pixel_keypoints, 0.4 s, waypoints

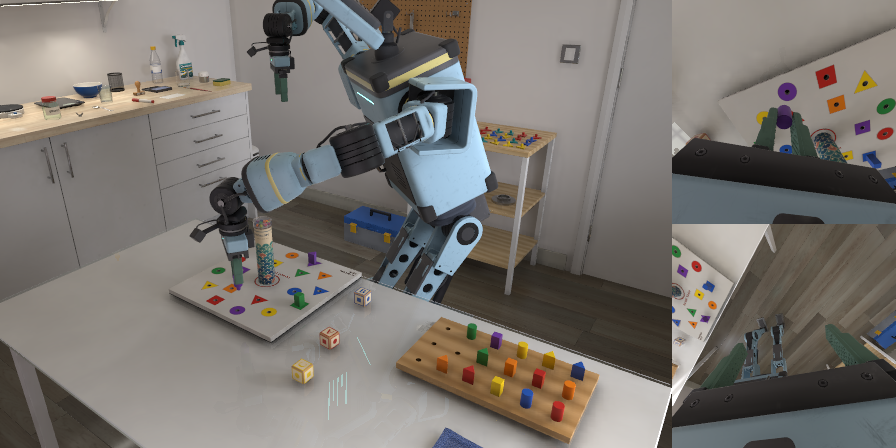R -175 -416 1761, 1 91 42, -24 -40 88, 110. L -237 125 1322, 1 90 43, -32 -40 86, 20. Base. Camera 778, -1 -91 -42

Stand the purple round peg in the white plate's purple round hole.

R443247500 L393519509397582502398588515 B500500500
